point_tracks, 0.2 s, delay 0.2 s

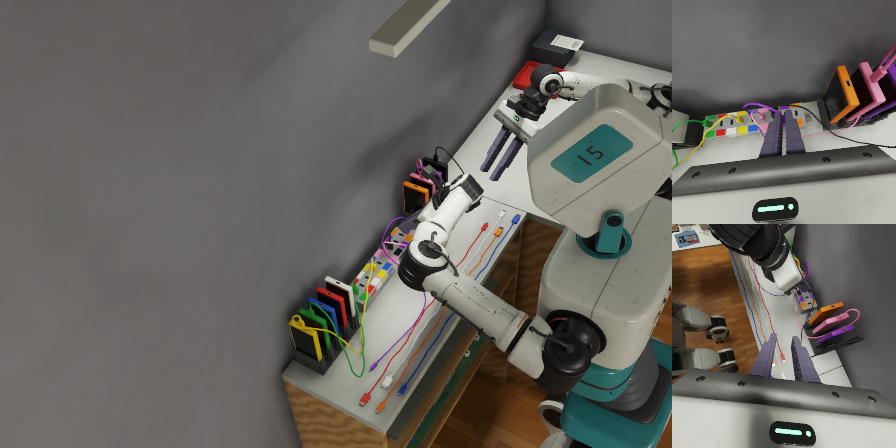R 382 -130 1881, -41 79 46, -49 -62 61, 28. L 178 4 1936, -45 31 84, 55 -64 53, 7. Base. Camera 1544, -11 -68 -72
0: (514.8, 129.6, 1.826)
1: (495.6, 176.2, 1.867)
2: (483.7, 165.1, 1.896)
10: (431.4, 209.5, 1.836)
11: (407.8, 221.4, 1.943)
12: (402.5, 228.2, 1.929)
base: (0.000, 0.000, 0.000)

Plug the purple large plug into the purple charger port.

0: (514.9, 129.8, 1.826)
1: (495.7, 176.3, 1.867)
2: (483.7, 165.2, 1.896)
10: (420.4, 216.8, 1.877)
11: (397.2, 228.5, 1.983)
12: (393.2, 233.5, 1.973)
